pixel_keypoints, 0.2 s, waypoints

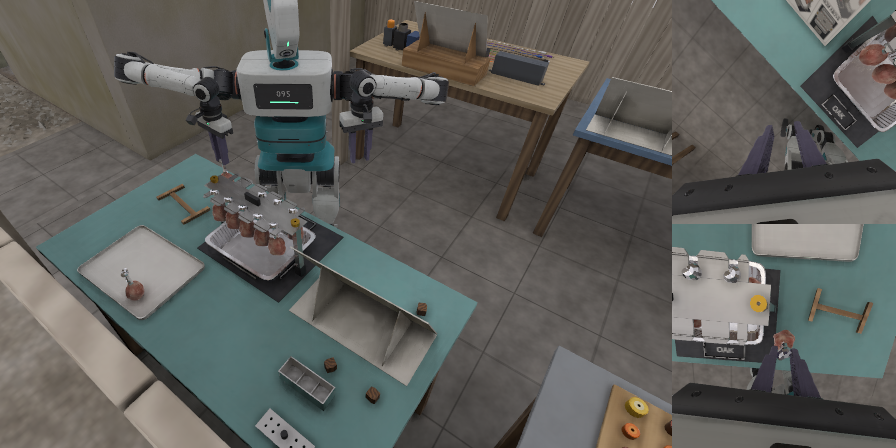R -402 -230 1423, -1 72 70, -77 -45 46, 24. L 80 -225 1353, 1 71 70, -95 22 -21, 38. Base. Camera 1091, -1 -71 -70

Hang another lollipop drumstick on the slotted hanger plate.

R395363486405410489398405486 L524352500514401500531397500 B500500500
